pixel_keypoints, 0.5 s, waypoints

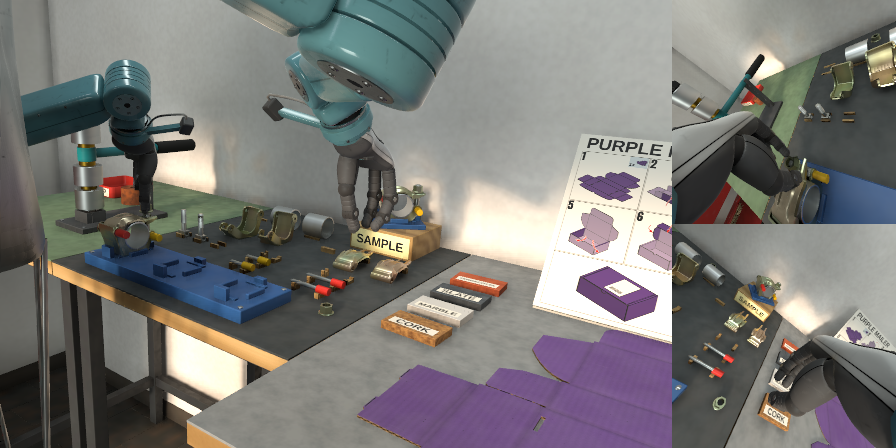R 36 -4 772, -6 96 25, 70 -14 70, 17, tips 15 31 124, 21 63 125, 4 63 125. L -334 -38 989, -5 97 25, 28 25 -93, 14, tips 15 -26 124, 15 -67 126, 7 -43 74. Base. Camera 335, 6 -97 -25

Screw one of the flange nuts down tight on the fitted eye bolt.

R532363500515497498535491502t500500500i500501500m500500500 L308366500309470505312465496t500493500i501510500m500500500 B500500500
